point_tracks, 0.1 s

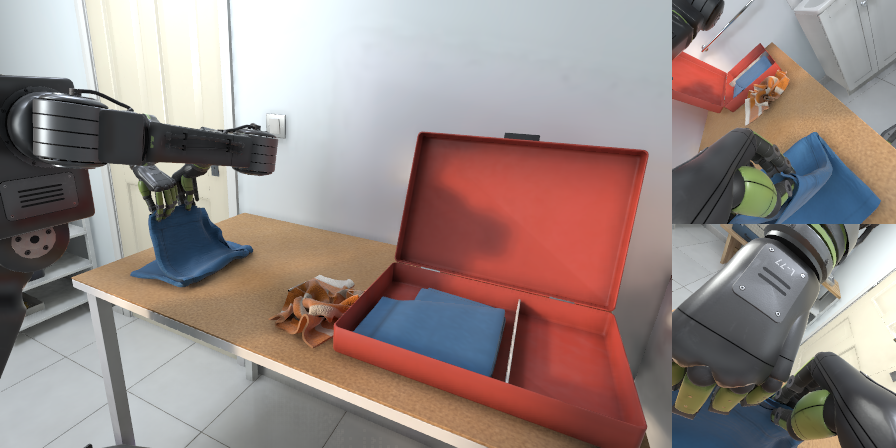R -440 -54 1147, -4 95 32, -85 -21 49, 0, tips 15 39 125, 22 53 126, 3 52 126, -12 47 122, -27 49 110. L -483 -25 1058, -3 95 32, -89 -17 42, 0, tips 16 -46 121, 22 -59 126, 4 -57 125, -13 -52 122, -27 -53 110. Base. Camera 501, 4 -94 -33
0: (181.3, 163.7, 1.108)
1: (187.1, 205.1, 1.142)
2: (182.6, 203.8, 1.151)
3: (0.015, 0.039, 0.125)
4: (0.022, 0.053, 0.126)
5: (0.003, 0.052, 0.126)
6: (-0.012, 0.047, 0.122)
7: (-0.027, 0.049, 0.110)
10: (150.7, 169.9, 1.019)
11: (153.7, 213.3, 1.062)
12: (158.9, 214.5, 1.054)
13: (0.016, -0.046, 0.121)
14: (0.022, -0.059, 0.126)
15: (0.004, -0.057, 0.125)
16: (-0.013, -0.052, 0.122)
17: (-0.027, -0.053, 0.110)
base: (0.000, 0.000, 0.000)

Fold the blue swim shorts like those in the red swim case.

0: (188.4, 157.2, 1.092)
1: (194.1, 199.4, 1.126)
2: (189.5, 198.2, 1.136)
3: (0.019, 0.072, 0.109)
4: (0.019, 0.032, 0.117)
5: (0.005, 0.042, 0.121)
6: (-0.012, 0.048, 0.122)
7: (-0.027, 0.049, 0.109)
10: (157.7, 162.6, 1.003)
11: (160.3, 207.0, 1.046)
12: (165.6, 208.1, 1.037)
13: (0.018, -0.066, 0.111)
14: (0.020, -0.040, 0.118)
15: (0.004, -0.049, 0.122)
